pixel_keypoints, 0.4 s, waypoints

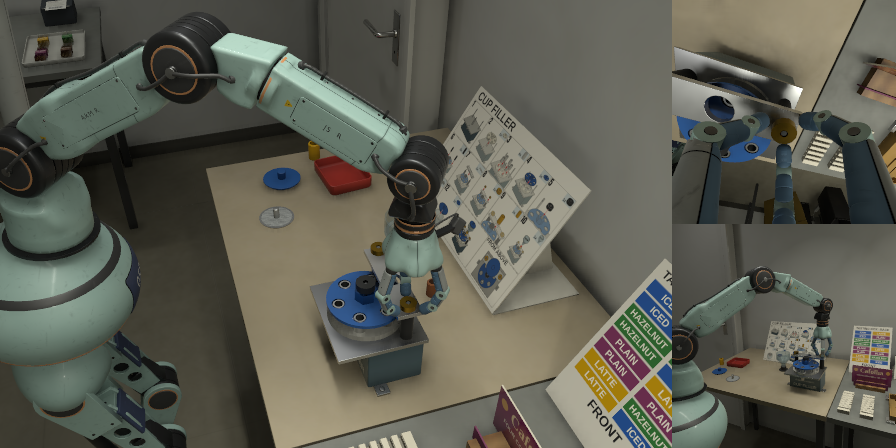R 116 123 1040, 2 78 62, 8 62 -78, 36, tips 0 -26 147, 22 13 147, -23 13 147. Base. Camera 1727, -2 -78 -62

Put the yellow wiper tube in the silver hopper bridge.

R564469522557542518566572523i500499500m500500500 B501499500
